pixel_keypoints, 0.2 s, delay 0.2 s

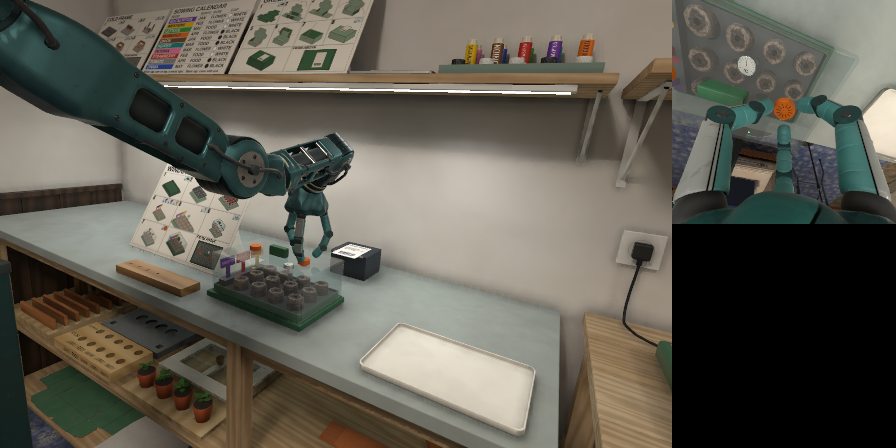R -73 64 884, -7 97 24, 75 21 -63, 35, tips 0 -23 153, 23 13 153, -23 13 154. Base. Camera 421, 7 -97 -24

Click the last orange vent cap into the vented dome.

R470467501461538499475546504t500499500i499499499m501500499 B500500500
